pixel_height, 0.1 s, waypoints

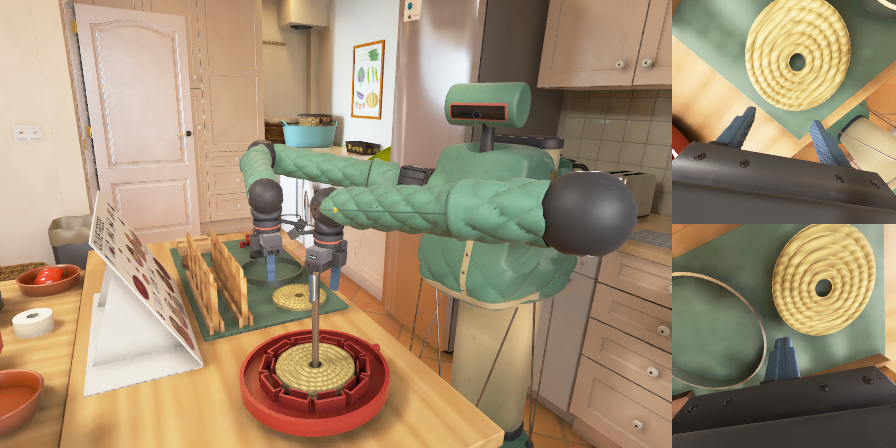R -157 429 977, 5 100 -3, 35 -5 -94, 0. L -18 429 894, -4 100 3, 53 0 85, 76. Base. Camera 476, 1 28 96, 100 -2 0

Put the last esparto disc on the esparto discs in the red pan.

R270277043500499501500 L323292043500500500496 B500501500
